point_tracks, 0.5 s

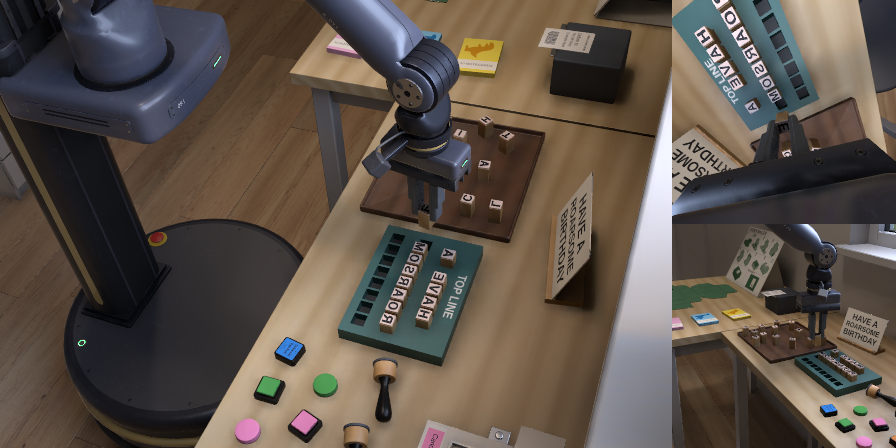R 127 -22 1096, 10 69 72, -83 -33 44, 17. Base. Camera 869, -10 -69 -72
0: (423.8, 141.2, 1.010)
1: (437.6, 211.2, 1.088)
2: (414.2, 202.6, 1.104)
base: (0.000, 0.000, 0.000)

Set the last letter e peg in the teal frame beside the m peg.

0: (420.3, 152.7, 1.009)
1: (429.9, 219.0, 1.092)
2: (416.2, 216.0, 1.098)
